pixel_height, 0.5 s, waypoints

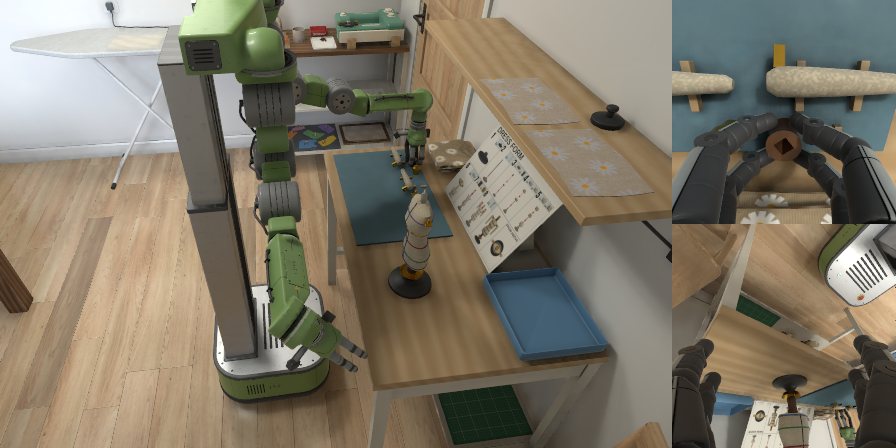R 1 928 628, 30 86 42, -75 -6 66, 126, tips 18 -74 147, 18 74 147, -18 74 147, -18 -74 147. L 303 1021 1509, 0 100 0, -12 0 99, 10, tips 19 12 147, 18 -14 147, -18 -13 147, -18 14 146. Base. Camera 1049, 0 67 75, 100 -1 0

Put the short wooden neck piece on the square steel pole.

R333341121501500500500 L412160028499500500490t499495498i500506498m500508497r500495499 B500500500
